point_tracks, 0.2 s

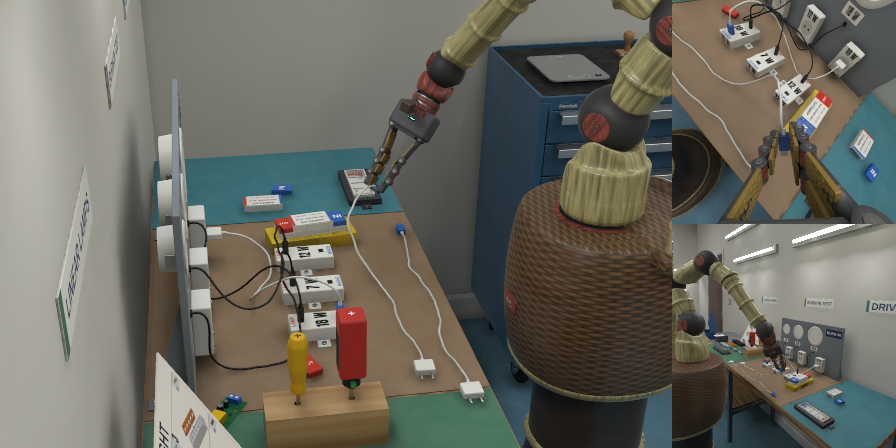R 91 -92 1996, -51 85 11, -80 -51 32, 16. Base. Camera 982, 0 -89 -46
0: (406.5, 131.8, 1.983)
1: (384.4, 184.4, 1.990)
2: (370.7, 175.9, 2.001)
base: (0.000, 0.000, 0.000)

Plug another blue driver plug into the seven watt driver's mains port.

0: (407.5, 131.7, 1.979)
1: (382.0, 182.3, 1.989)
2: (374.4, 177.6, 1.995)
base: (-0.005, 0.042, 0.000)
